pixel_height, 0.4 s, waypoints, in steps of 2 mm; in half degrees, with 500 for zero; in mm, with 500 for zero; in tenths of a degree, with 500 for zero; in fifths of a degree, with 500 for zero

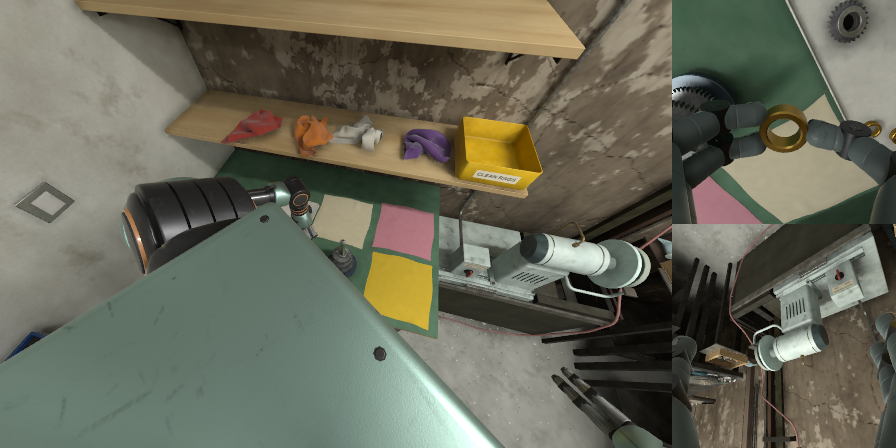R 491 527 -73, 42 82 38, -66 -1 75, 126, tips 0 -75 146, 12 74 147, -12 74 147. L -121 741 436, 0 100 0, -61 0 80, 24, tips 0 22 129, 12 -19 130, -12 -19 130. Base. Head 49 57. Camera 1691, 0 84 54, 100 0 0

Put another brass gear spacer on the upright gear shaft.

R607414582t500500500i500500500m500500500 L315232497500550500485t500495498i500503499m500505497 B500500500 E499500
